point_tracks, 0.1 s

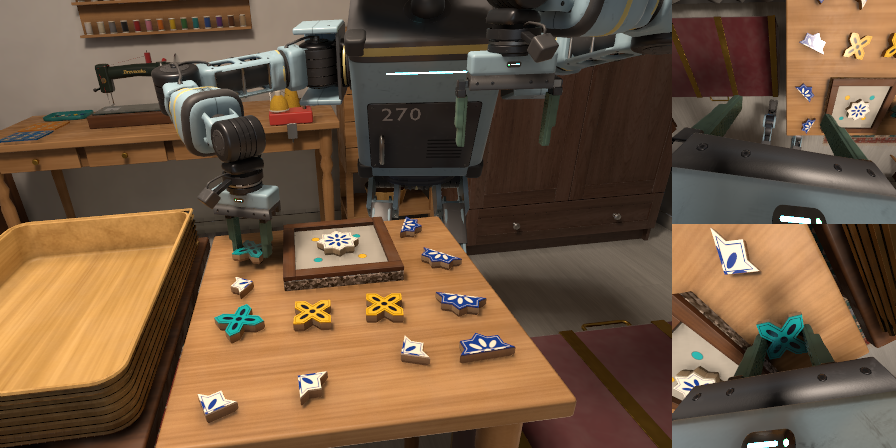R -156 45 856, 3 90 44, -95 -11 29, 50. L 249 -130 687, 5 90 44, -99 -1 14, 110. Base. Camera 432, -5 -90 -43
0: (243.6, 187.0, 0.804)
1: (268.3, 249.4, 0.846)
2: (234.5, 244.7, 0.866)
10: (510.4, 50.9, 0.635)
11: (456.6, 136.7, 0.696)
12: (546.9, 135.3, 0.678)
base: (0.000, 0.000, 0.000)

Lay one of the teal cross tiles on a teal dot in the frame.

0: (247.3, 170.5, 0.787)
1: (269.1, 234.8, 0.830)
2: (240.9, 230.8, 0.849)
10: (510.4, 51.0, 0.635)
11: (456.6, 136.7, 0.696)
12: (547.0, 135.3, 0.678)
